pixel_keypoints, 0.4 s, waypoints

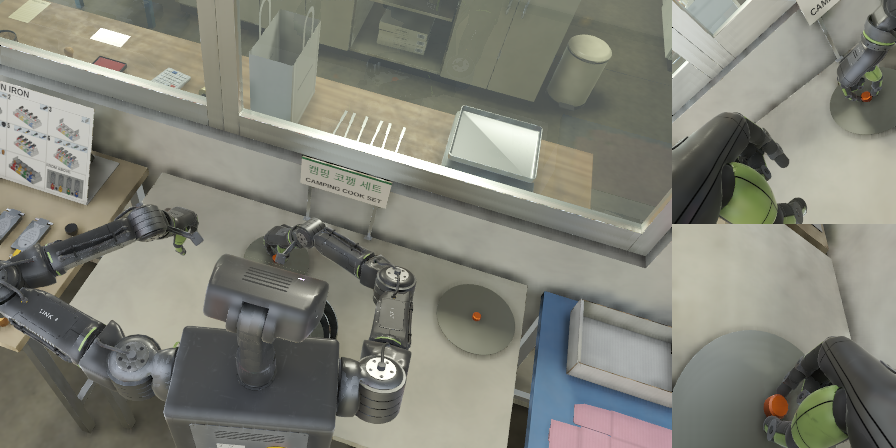R -173 95 1709, -9 61 79, -79 -53 32, 11, tips 15 28 125, 15 64 125, 7 43 74, -10 40 65, -21 39 60. L -363 46 1436, -9 61 78, -31 73 -61, 21, tips 15 -22 124, 15 -71 125, 6 -44 74, -10 -40 66, -21 -39 59. Base. Camera 1441, 9 -61 -78

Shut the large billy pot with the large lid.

R441508495443548496437542494t502515496i502487496m500500495r500500495l502500495 L346480500348535500356516500t500500500i500500500m500501499r500500500l500500500 B500500500
